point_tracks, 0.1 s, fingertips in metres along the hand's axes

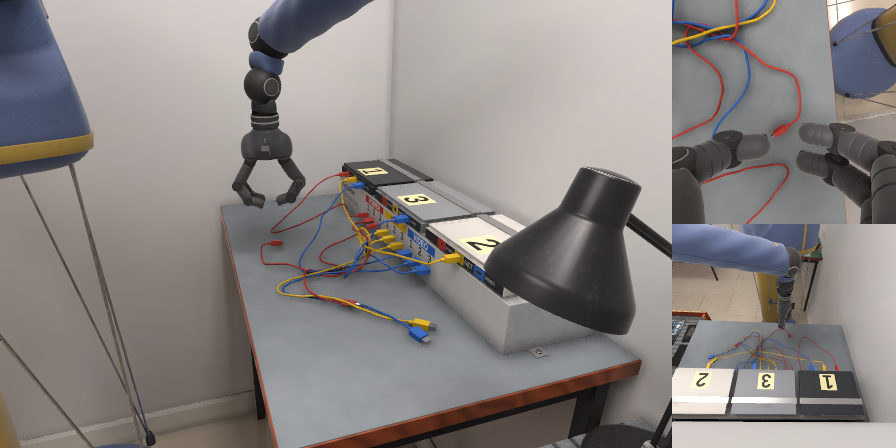R -151 -46 1048, 0 91 41, -100 2 -4, 25, tips 0 -25 158, 15 22 160, -15 23 160. Camera 464, -1 -93 -36
0: (266.2, 152.2, 0.999)
1: (279.3, 202.8, 1.049)
2: (259.8, 203.2, 1.047)
3 thumb: (0.000, -0.025, 0.158)
4 index: (0.015, 0.022, 0.160)
5 middle: (-0.015, 0.023, 0.160)

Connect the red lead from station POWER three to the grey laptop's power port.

0: (271.1, 162.0, 1.034)
1: (283.8, 210.9, 1.082)
2: (265.6, 210.0, 1.088)
